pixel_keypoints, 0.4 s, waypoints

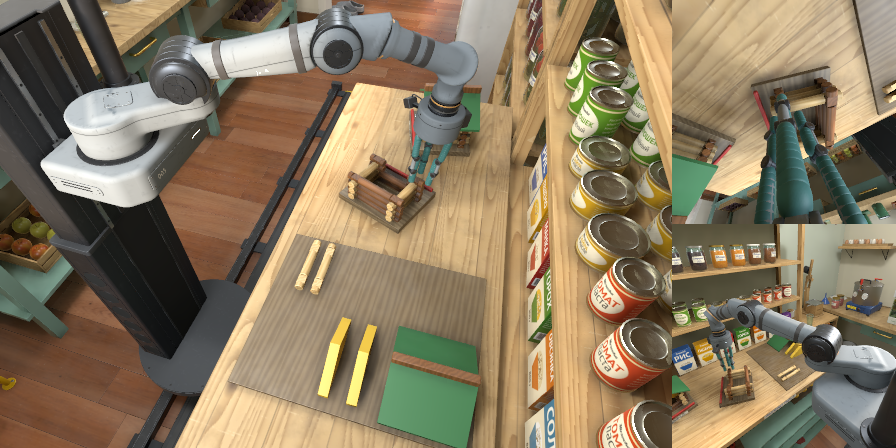R 209 -120 1029, -7 62 78, -18 76 -62, 32. Base. Camera 814, -1 -65 -76

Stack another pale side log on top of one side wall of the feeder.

R575375444564421453565449446
